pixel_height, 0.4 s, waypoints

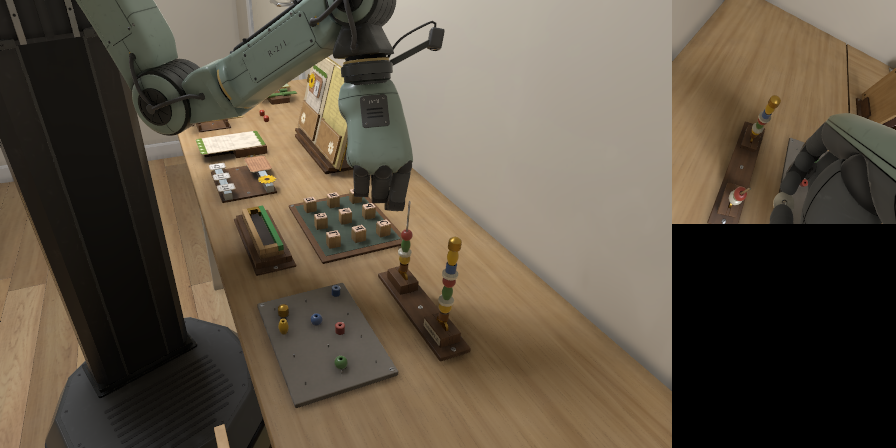R 71 352 622, 4 95 31, 9 31 -95, 4, tips 22 38 129, 24 70 130, 8 54 76, -14 51 68. Camera 528, 0 54 84, 100 0 0

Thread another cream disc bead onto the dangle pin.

R386194177500500500496t500503499i500498500m500499504r500499502
